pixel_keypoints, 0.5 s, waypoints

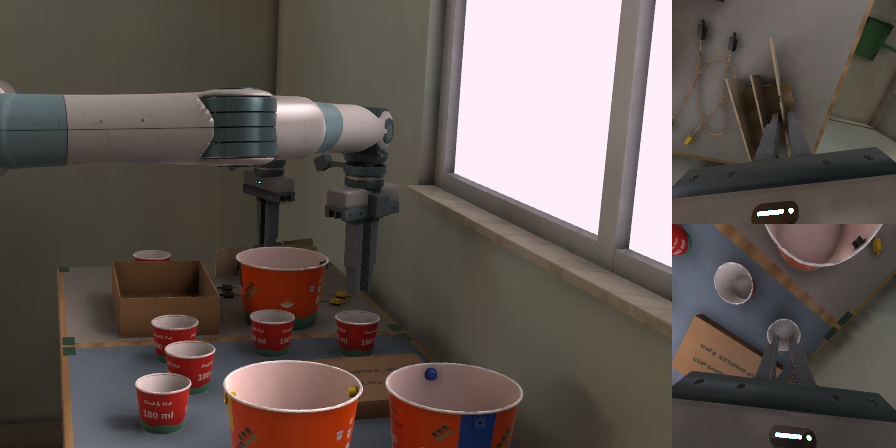R 37 100 1678, -5 98 20, 70 -11 71, 18. L -147 59 2159, -4 98 21, -60 -19 78, 15. Base. Camera 557, 5 -98 -21

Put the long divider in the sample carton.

R525483500514592500529587500 L432457500427538499434542502 B500500500
